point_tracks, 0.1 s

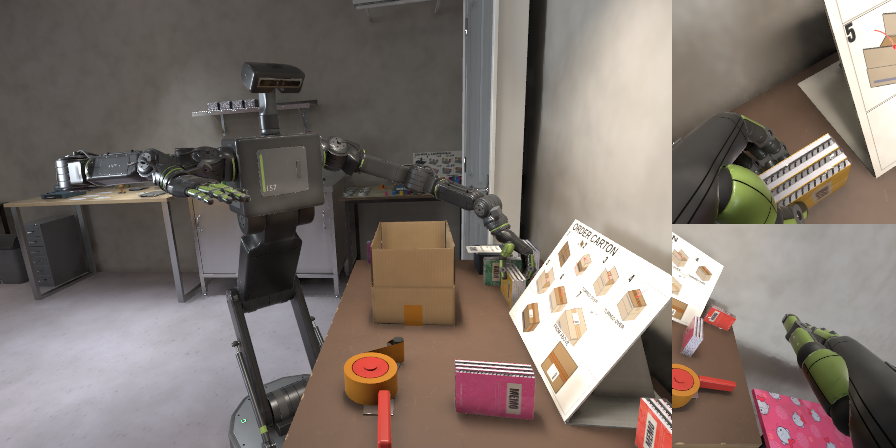R -233 6 820, 42 90 -7, 68 -37 -64, 28, tips 56 104 74, 26 141 100, 4 154 102, -18 145 98, -40 123 85. L 519 154 1167, -19 98 -5, -94 -17 29, 33, tips 15 -23 125, 21 -71 126, 4 -70 125, -13 -68 122, -28 -68 109. Base. Camera 528, -7 -97 -23
0: (197.3, 173.3, 0.828)
1: (215.1, 230.0, 0.835)
2: (226.8, 221.4, 0.804)
3: (0.056, 0.104, 0.074)
4: (0.026, 0.141, 0.100)
5: (0.004, 0.154, 0.102)
6: (-0.018, 0.145, 0.098)
7: (-0.040, 0.123, 0.085)
10: (520.1, 235.4, 1.173)
11: (503.5, 274.0, 1.175)
12: (522.9, 277.8, 1.160)
13: (0.015, -0.023, 0.125)
14: (0.021, -0.071, 0.126)
15: (0.004, -0.070, 0.125)
16: (-0.013, -0.068, 0.122)
17: (-0.028, -0.068, 0.109)
base: (0.000, 0.000, 0.000)

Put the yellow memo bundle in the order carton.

0: (197.4, 173.4, 0.828)
1: (215.1, 230.1, 0.835)
2: (226.9, 221.4, 0.804)
4: (0.027, 0.144, 0.096)
5: (0.005, 0.153, 0.103)
6: (-0.018, 0.144, 0.098)
10: (520.1, 235.5, 1.174)
11: (506.7, 274.7, 1.172)
12: (519.6, 277.2, 1.162)
13: (0.020, -0.067, 0.105)
14: (0.020, -0.048, 0.118)
15: (0.004, -0.058, 0.121)
16: (-0.012, -0.061, 0.120)
base: (0.000, 0.000, -0.001)
